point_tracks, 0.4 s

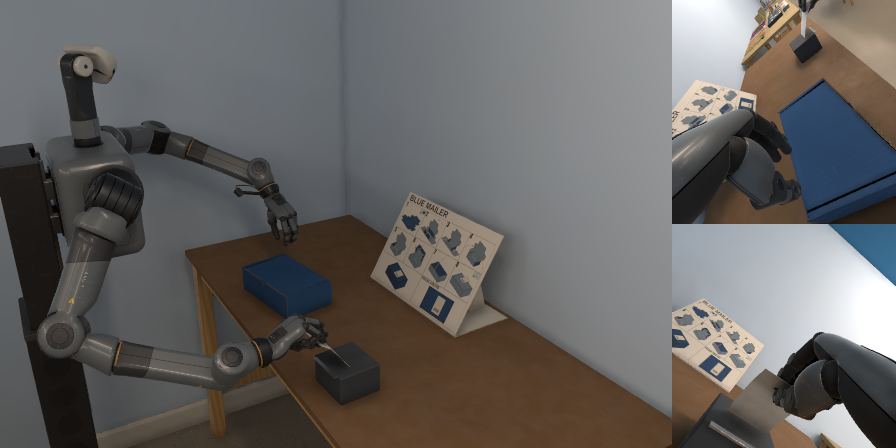R -42 264 1487, 71 37 60, 47 -88 -2, 0, tips 17 40 123, 24 54 124, 6 54 123, -13 41 60. L -166 43 2030, 7 91 41, -69 -25 68, 35, tips 16 -21 124, 26 -73 125, 6 -72 125, -13 -40 67. Base. Camera 1759, -2 -93 -38
0: (275.9, 324.7, 1.415)
1: (314.3, 343.0, 1.487)
2: (318.4, 335.3, 1.487)
3: (0.017, 0.040, 0.123)
4: (0.024, 0.054, 0.124)
5: (0.006, 0.054, 0.123)
6: (-0.013, 0.041, 0.060)
10: (277.3, 201.1, 1.980)
11: (276.0, 234.4, 2.048)
12: (287.3, 239.1, 2.011)
13: (0.016, -0.021, 0.124)
14: (0.026, -0.073, 0.125)
15: (0.006, -0.072, 0.125)
16: (-0.013, -0.040, 0.067)
base: (0.000, 0.000, 0.000)

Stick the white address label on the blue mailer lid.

0: (274.7, 319.3, 1.408)
1: (313.4, 337.7, 1.480)
2: (317.5, 330.0, 1.480)
3: (0.017, 0.048, 0.121)
4: (0.024, 0.049, 0.123)
5: (0.006, 0.051, 0.122)
6: (-0.013, 0.043, 0.057)
10: (277.5, 201.2, 1.980)
11: (276.1, 234.5, 2.048)
12: (287.5, 239.2, 2.011)
15: (0.006, -0.072, 0.124)
